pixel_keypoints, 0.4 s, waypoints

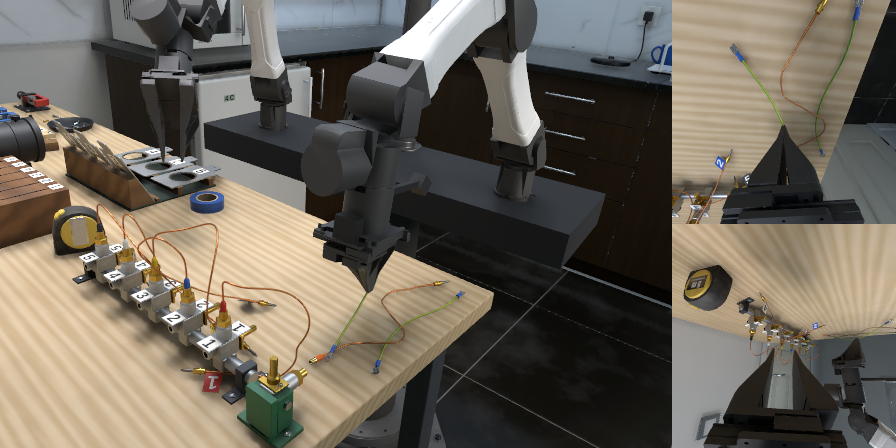R -253 -108 841, 8 90 -44, 99 -1 17, 25. L 46 79 717, -13 94 32, 84 28 -47, 0. Camera 419, 6 -90 -43

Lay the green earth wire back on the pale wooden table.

R341303500323395501353395501 L552484538546610537533603538
